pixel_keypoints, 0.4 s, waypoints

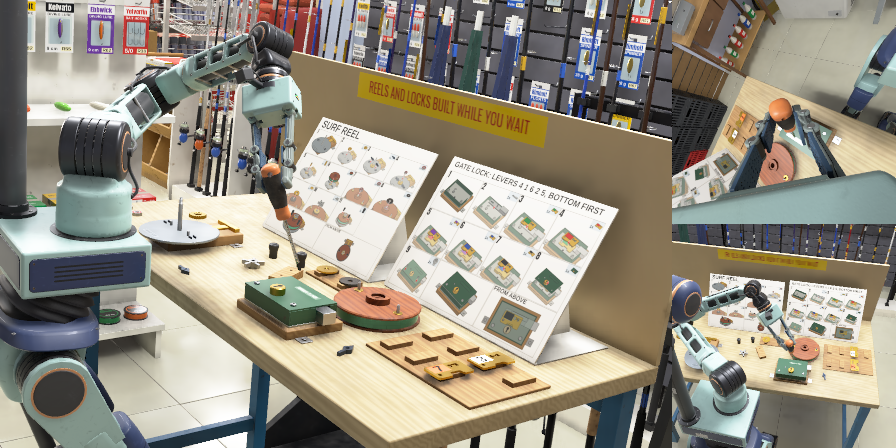R -107 -80 1604, 5 91 -42, -95 17 25, 32. Base. Camera 1480, 9 -96 -27

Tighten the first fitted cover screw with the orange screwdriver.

R426333528435412526424412517 B500500500
